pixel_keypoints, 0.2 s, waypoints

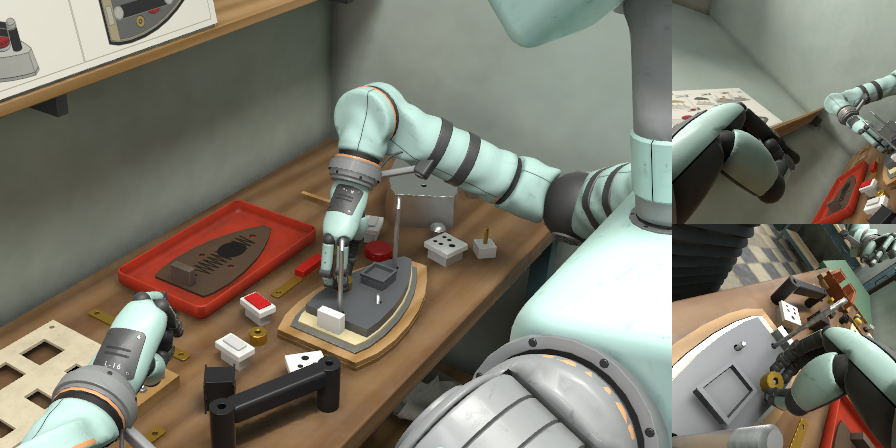R 9 65 1121, -3 87 49, -42 43 -80, 13, tips 11 27 104, 20 53 105, 5 52 105. L -146 96 815, 17 6 98, -14 99 -4, 0, tips 18 -37 67, 15 -39 104, 5 -37 62. Base. Camera 650, 3 -87 -49

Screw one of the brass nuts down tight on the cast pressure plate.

R509448500510571496504583505t503512496i499493498m500495497 L286668499337673499340640499t500500500i500499501m500500500 B500500500
